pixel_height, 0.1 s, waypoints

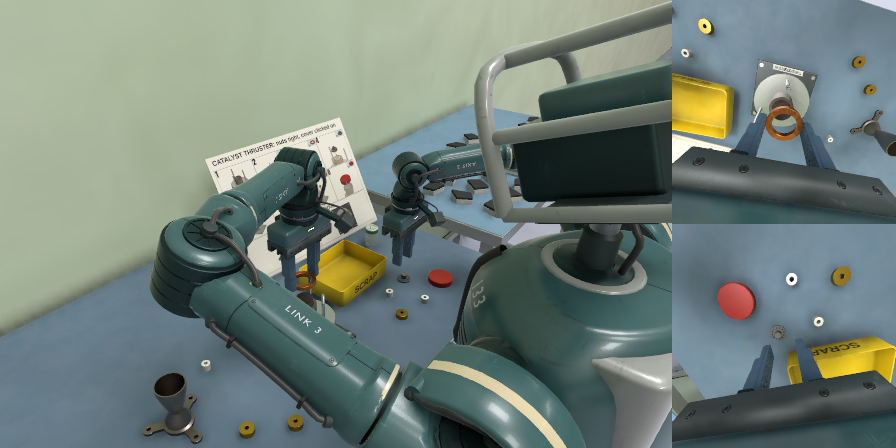R 148 601 894, 0 100 1, -64 0 -77, 31. L -61 511 695, -1 100 0, -63 0 -77, 48. Base. Camera 672, 0 50 86, 100 0 0

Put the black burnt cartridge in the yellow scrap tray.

R392245111500500499514 L290284172500500500490 B500500500
